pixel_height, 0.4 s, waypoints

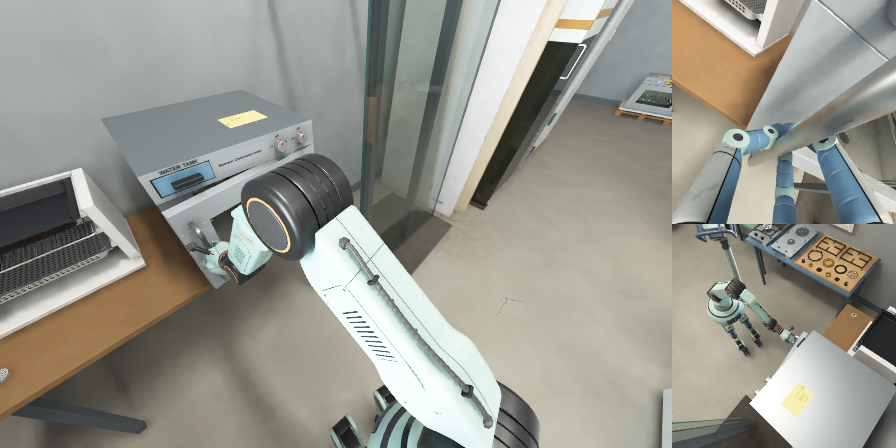R -392 582 461, -69 50 52, 60 -1 80, 0, tips 0 -6 145, 4 2 146, -4 4 145. Base. Head -32 44. Camera 753, 0 70 72, 100 0 0

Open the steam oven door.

R222261171500500500557t500534471i459477449m539476451
